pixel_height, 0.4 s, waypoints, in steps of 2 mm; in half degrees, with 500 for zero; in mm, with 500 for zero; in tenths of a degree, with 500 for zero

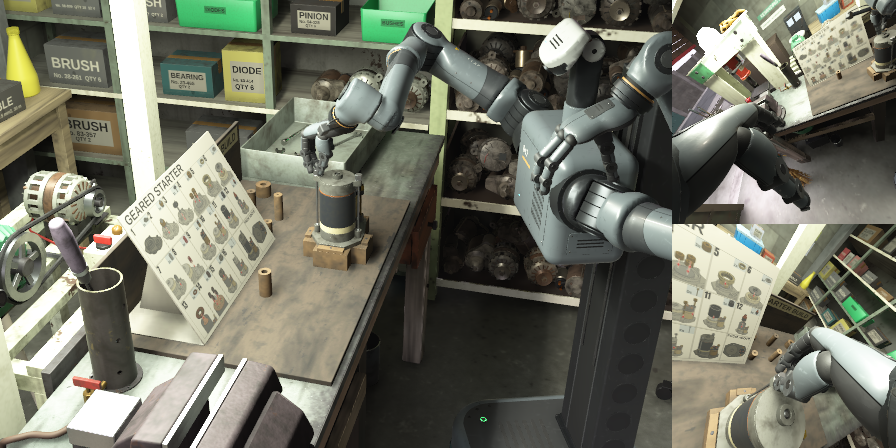R -47 823 1696, -4 100 4, -66 -5 75, 4, tips 17 37 123, 25 59 125, 6 55 124, -14 43 57. L 371 598 1198, 0 100 -1, 100 0 8, 96, tips 17 13 122, 29 -106 123, 6 -107 125, -18 -107 121. Base. Camera 1848, 0 49 87, 100 1 0

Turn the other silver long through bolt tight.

R315167512500500499505t501497500i500503500m500503500r500500500 L574176625500500500500 B500500500
